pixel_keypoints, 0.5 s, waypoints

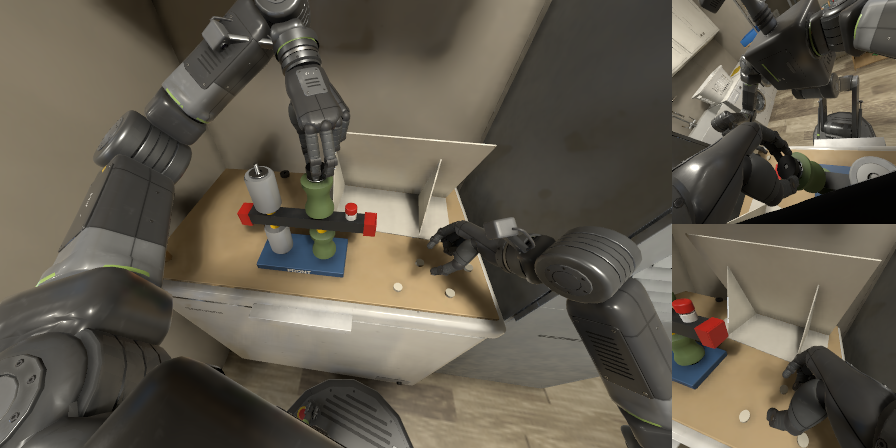R 206 69 468, -47 54 70, 15 -73 66, 32, tips 16 15 124, 15 79 125, 6 43 74, -10 40 66, -22 39 59. L -36 -101 386, 3 68 74, -43 -66 62, 28, tips 17 -26 124, 24 -68 126, 6 -69 125, -10 -42 57, -22 -41 51. Base. Head 23 44. Camera 1355, -2 -68 -74

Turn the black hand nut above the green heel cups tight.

R651502501598565496595531505t501500500i500500500m500500500r500500500l500500500 L470294500475404488483418512t496485496i499510497m501508498r500500500l501501501
